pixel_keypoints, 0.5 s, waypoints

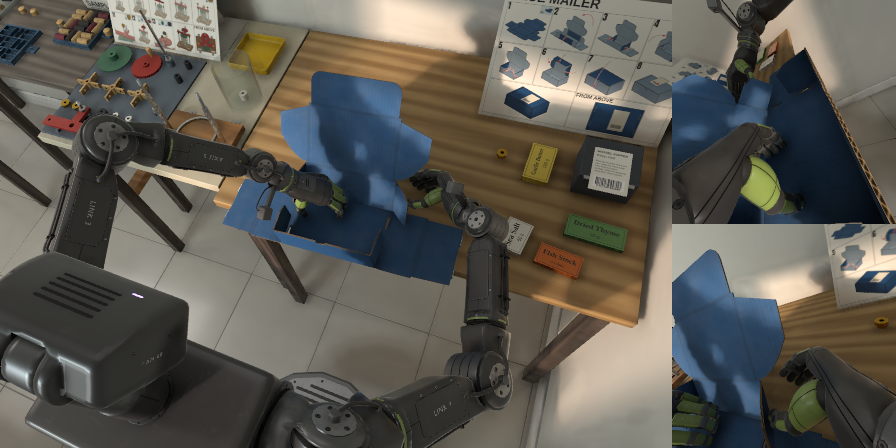R 175 -75 1083, -75 7 66, 35 -81 48, 48, tips 14 16 124, 21 80 126, 4 79 125, -12 80 122, -28 82 109. L -35 -27 1137, 13 43 89, -99 2 14, 70, tips 15 -5 125, 21 -89 125, 4 -89 125, -13 -89 121, -28 -91 109. Base. Camera 1866, -14 -48 -87

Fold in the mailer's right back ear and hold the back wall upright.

R603449515549473498558438507t502497500i500500500m500499500r500500500l500500500 L478449508465486507504485508t500500500i499493499m500499501r500500500l500500500 B500500500
